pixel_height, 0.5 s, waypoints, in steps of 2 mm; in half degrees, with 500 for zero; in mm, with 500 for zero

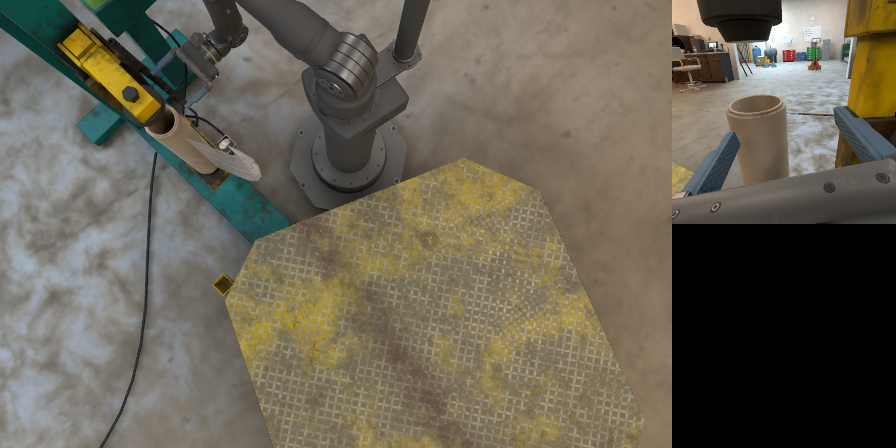R -455 1433 512, -70 -1 -71, -70 -21 69, 110. Camera 2232, -1 99 10, 100 1 0

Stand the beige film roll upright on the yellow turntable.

R190104372483500482500
